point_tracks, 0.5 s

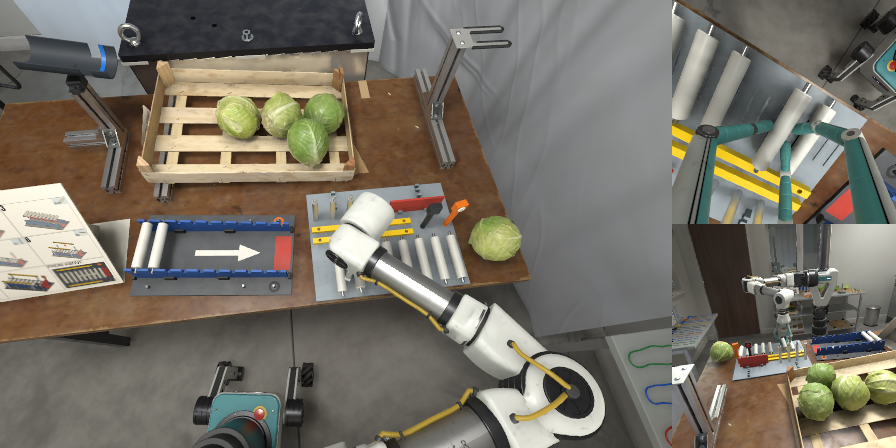R 50 109 859, -3 41 91, -99 10 -8, 25, tips 0 -23 199, 13 10 198, -13 10 198. Base. Camera 868, 3 -41 -91
0: (358.3, 248.7, 0.749)
1: (362.2, 263.1, 0.860)
2: (345.5, 265.0, 0.857)
3: (0.000, -0.023, 0.199)
4: (0.013, 0.010, 0.198)
5: (-0.013, 0.010, 0.198)
base: (0.000, 0.000, 0.000)

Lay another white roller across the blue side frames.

0: (358.8, 246.0, 0.733)
1: (360.0, 261.4, 0.844)
2: (348.5, 262.7, 0.841)
3: (0.000, -0.016, 0.197)
4: (0.010, 0.006, 0.197)
5: (-0.010, 0.006, 0.197)
